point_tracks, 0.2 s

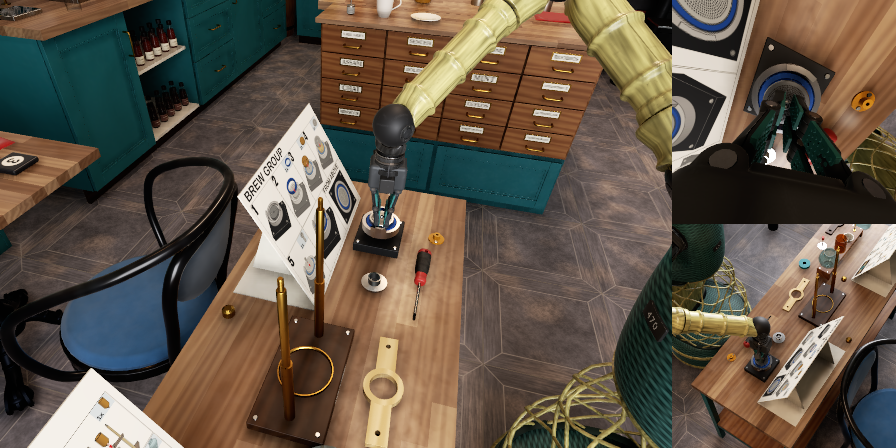R 110 -23 1041, -4 78 63, 99 10 -7, 9. Camera 718, 3 -78 -63
0: (386.8, 170.6, 0.965)
1: (375.1, 212.9, 1.042)
2: (387.4, 214.2, 1.040)

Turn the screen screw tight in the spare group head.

0: (385.9, 170.6, 0.964)
1: (376.1, 212.1, 1.044)
2: (383.8, 215.0, 1.036)
